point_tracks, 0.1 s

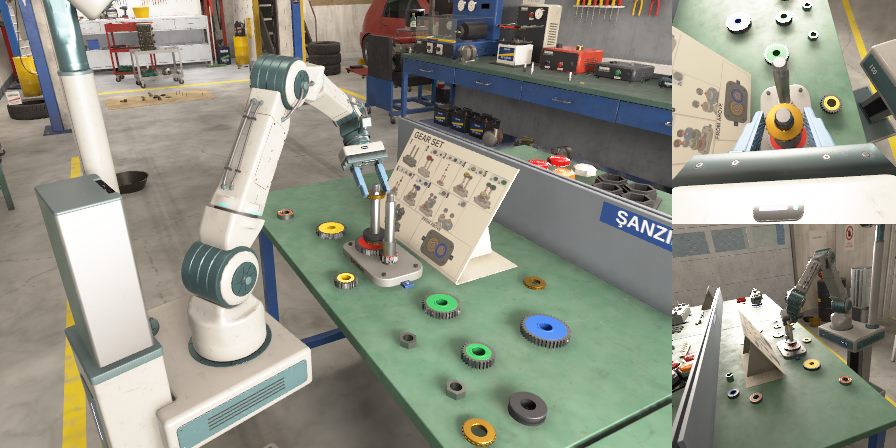R 97 -85 1231, 31 91 -28, -91 20 -37, 50. Base. Camera 644, -2 -90 -43
0: (358.7, 146.8, 1.264)
1: (386.5, 186.4, 1.244)
2: (361.8, 191.2, 1.218)
base: (0.000, 0.000, 0.000)

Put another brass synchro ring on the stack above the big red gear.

0: (358.7, 160.0, 1.279)
1: (384.4, 199.7, 1.257)
2: (363.6, 203.9, 1.235)
